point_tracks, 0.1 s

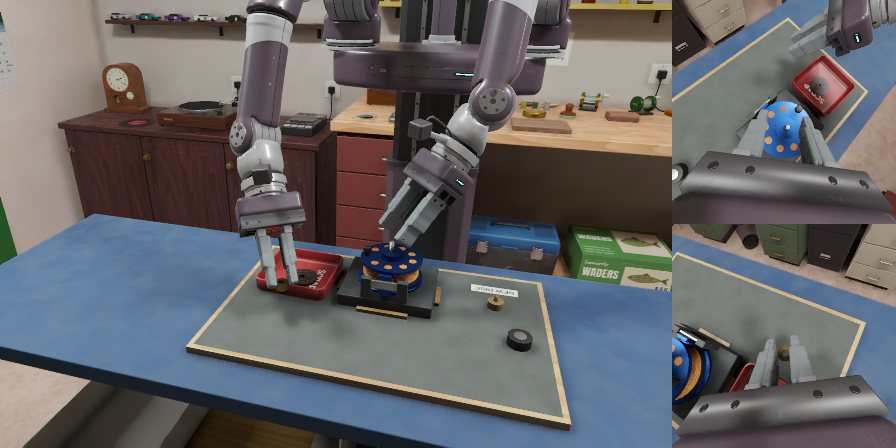R -80 79 705, 21 95 -22, -94 14 -31, 20. L 94 7 731, -59 80 14, -35 -41 84, 45. Base. Camera 441, 1 -91 -42
0: (266.1, 199.4, 0.731)
1: (293.8, 274.3, 0.711)
2: (267.3, 279.0, 0.698)
10: (445.7, 163.5, 0.713)
11: (387.4, 219.2, 0.758)
12: (407.0, 237.1, 0.703)
base: (0.000, 0.000, 0.000)

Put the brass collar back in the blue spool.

0: (289.4, 180.8, 0.730)
1: (320.3, 254.1, 0.713)
2: (297.9, 258.9, 0.700)
10: (461.7, 158.6, 0.687)
11: (405.8, 220.9, 0.734)
12: (430.3, 239.6, 0.682)
